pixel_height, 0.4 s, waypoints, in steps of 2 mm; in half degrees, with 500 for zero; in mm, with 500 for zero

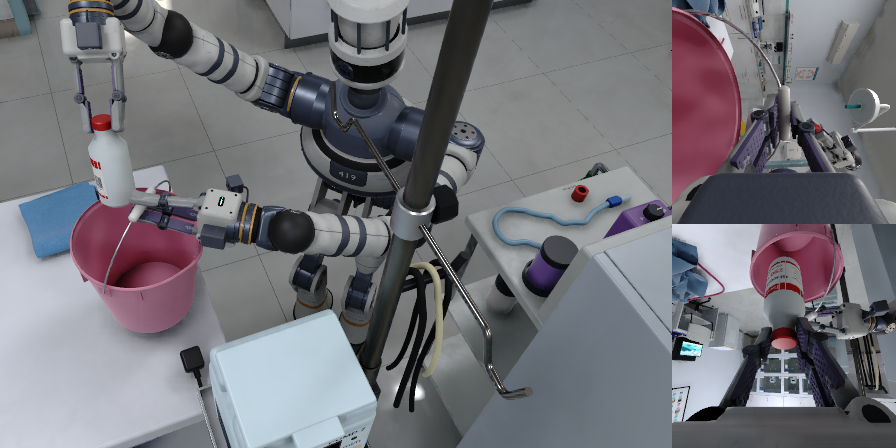R -299 674 706, 12 68 -72, 99 -1 16, 30. L -232 749 608, -99 -7 12, 7 -100 -2, 13. Camera 1966, 7 78 62, 100 -8 0

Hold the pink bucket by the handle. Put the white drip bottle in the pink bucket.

R103126646500498501470 L146204608501501504487
